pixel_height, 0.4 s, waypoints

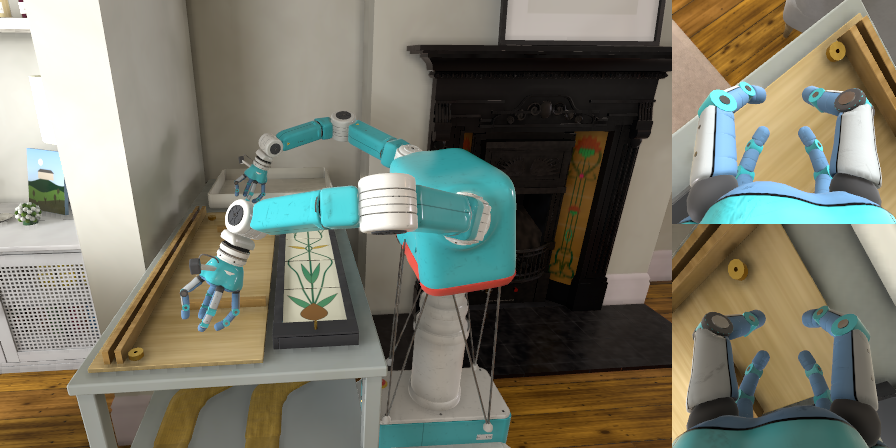R -327 477 1499, -46 88 -4, 85 46 25, 51, tips 0 -33 123, 32 0 123, 0 32 123, -32 0 123. L -257 477 713, -42 85 -31, -86 -48 -17, 51, tips 0 32 123, 32 0 123, 0 -32 123, -32 0 123. Base. Camera 562, 0 36 93, 100 0 0

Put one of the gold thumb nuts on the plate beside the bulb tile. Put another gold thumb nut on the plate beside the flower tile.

R213199085528454532502t500499500i501500499m500502500r498500500 L140325084461529513502t500501500i502500500m500499500r498500500 B500500501
